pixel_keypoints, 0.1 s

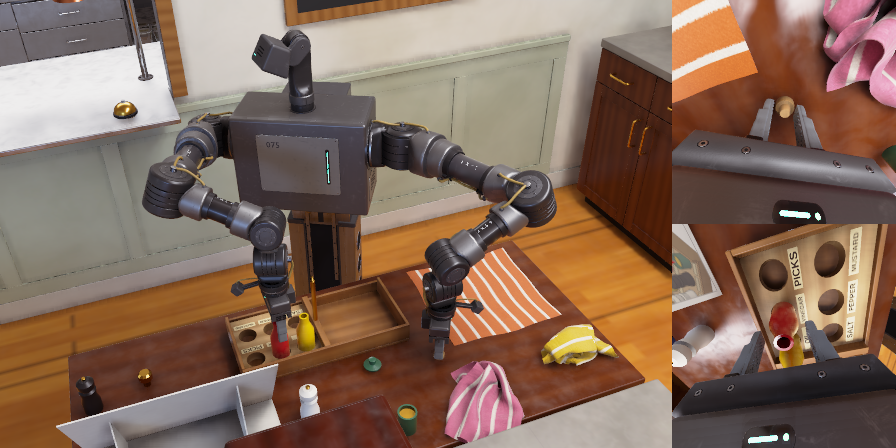R -138 249 1676, 4 82 57, -32 -53 78, 58. L 255 308 1713, 5 81 58, -19 58 -79, 29. Base. Camera 1272, -4 -82 -57

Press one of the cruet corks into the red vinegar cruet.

R437583491446656491437625491 L603631500601693501602675498 B500500500
